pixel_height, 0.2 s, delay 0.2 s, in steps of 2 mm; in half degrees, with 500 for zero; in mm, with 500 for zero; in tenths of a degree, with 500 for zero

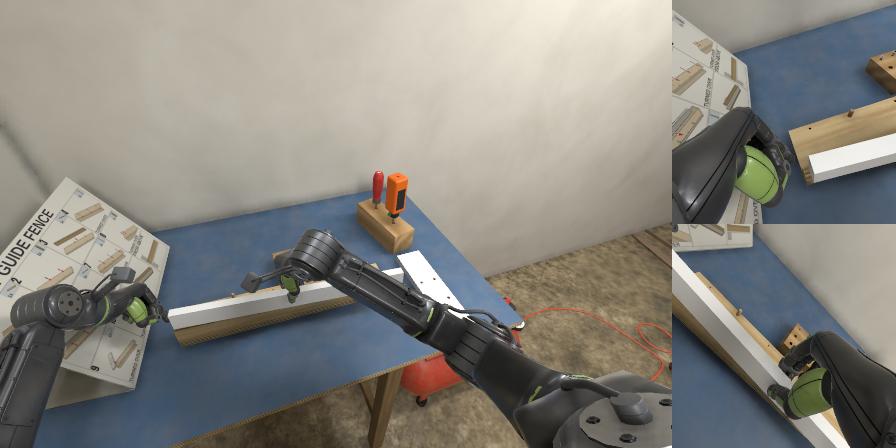R -95 540 434, 1 100 0, -49 0 87, 10, tips 21 34 123, 21 61 126, 6 57 125, -12 53 121, -27 55 109. L -365 579 395, 44 90 3, 34 -13 -93, 0, tips 21 -44 80, 17 -47 124, 6 -44 75, -10 -40 66, -22 -38 59. Base. Camera 1448, 0 63 78, 100 0 0

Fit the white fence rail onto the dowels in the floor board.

R280265453501486501490t497549466i497465480m499483490r501495498l500500500 L163318434t500500500i500499501m500501500r500500500l501500501 B500500500
